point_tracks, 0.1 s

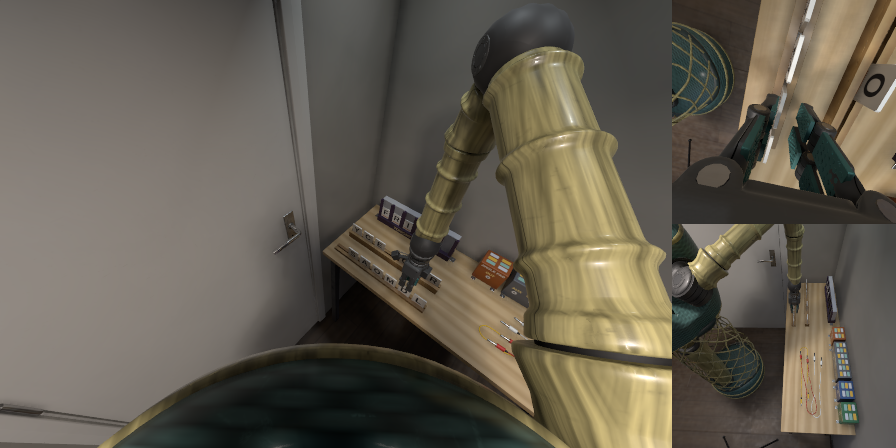R 262 209 914, 0 66 75, 68 -55 49, 24. Base. Head 2 48. Camera 1691, 0 -67 -74
0: (415.4, 262.7, 0.824)
1: (404.2, 285.0, 0.903)
2: (410.8, 276.9, 0.925)
base: (0.000, 0.000, 0.000)
head: (0.035, 0.839)

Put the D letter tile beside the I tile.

0: (414.0, 267.8, 0.836)
1: (403.1, 289.3, 0.915)
2: (409.6, 281.3, 0.937)
